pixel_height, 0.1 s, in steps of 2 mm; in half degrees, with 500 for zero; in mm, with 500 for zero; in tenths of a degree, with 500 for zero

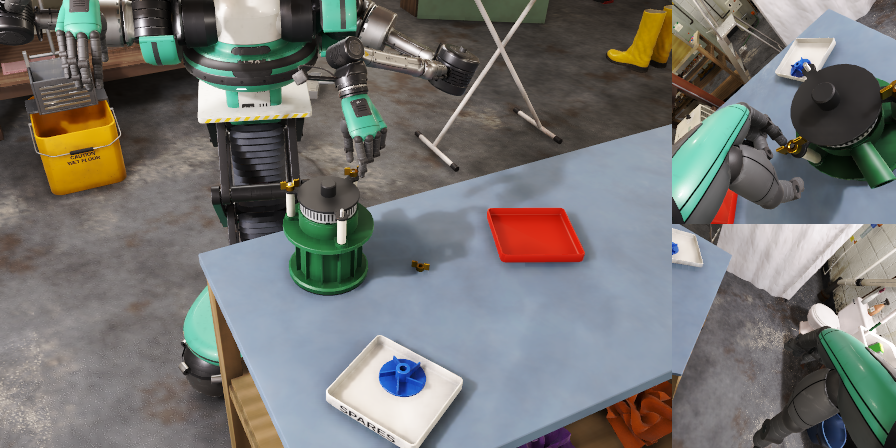R -436 542 1165, 0 100 0, 13 0 -99, 96, tips 15 -12 123, 21 106 124, 4 106 125, -13 107 122, -28 104 102. L 46 744 1159, -1 100 1, -38 -1 92, 27, tips 15 -18 124, 15 -76 125, 7 -44 74, -10 -40 66, -21 -39 60. Base. Camera 1782, 0 61 79, 100 -1 0

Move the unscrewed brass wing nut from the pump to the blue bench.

R099069620 L353168518500500500500i500500500m500500499l500500500 B500500500
